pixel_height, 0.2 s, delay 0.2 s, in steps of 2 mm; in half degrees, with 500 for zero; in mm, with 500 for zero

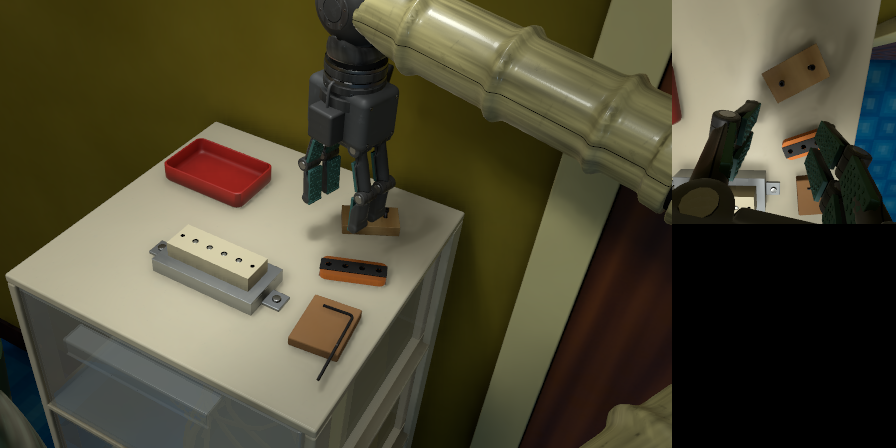R 44 494 661, 1 100 0, 72 -1 -69, 58. Camera 1446, 4 63 78, 100 -7 0

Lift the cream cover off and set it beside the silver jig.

R280210476499575500500
